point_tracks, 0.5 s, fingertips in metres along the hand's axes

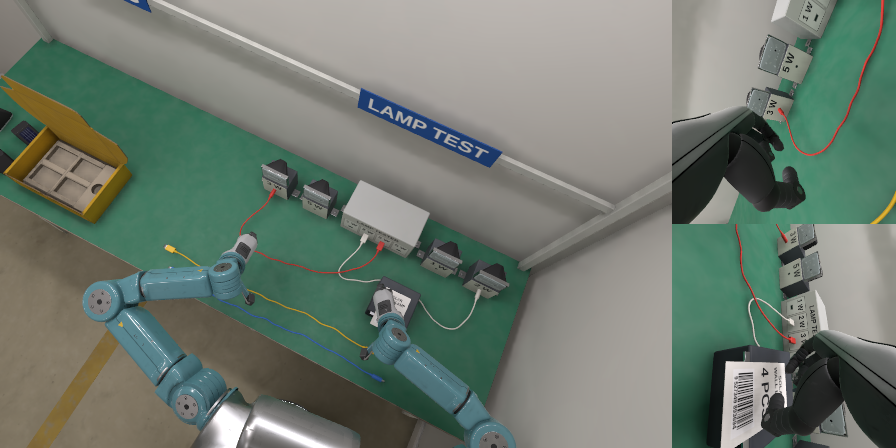R 153 225 1207, 36 21 91, -28 -90 32, 20, tips 17 23 107, 17 71 107, 6 44 74. L -269 73 1201, -43 11 90, -50 80 -34, 16, tips 17 -26 106, 17 -69 108, 6 -44 74. Base. Camera 1289, 6 -35 -93
0: (378.6, 302.8, 1.098)
1: (392.6, 311.5, 1.201)
2: (387.9, 297.7, 1.213)
3 thumb: (0.017, 0.023, 0.107)
4 index: (0.017, 0.071, 0.107)
5 middle: (0.006, 0.044, 0.074)
10: (248.1, 247.2, 1.094)
11: (233.3, 255.1, 1.195)
12: (240.8, 244.4, 1.207)
13 thumb: (0.017, -0.026, 0.106)
14 index: (0.017, -0.069, 0.108)
15 middle: (0.006, -0.044, 0.074)
base: (0.000, 0.000, 0.000)

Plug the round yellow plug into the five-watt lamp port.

0: (368.3, 322.1, 1.079)
1: (382.7, 333.8, 1.178)
2: (381.0, 318.9, 1.192)
3 thumb: (0.017, 0.022, 0.108)
4 index: (0.017, 0.072, 0.107)
10: (207.2, 243.5, 1.136)
11: (195.8, 252.1, 1.236)
12: (203.1, 241.5, 1.248)
13 thumb: (0.016, -0.025, 0.106)
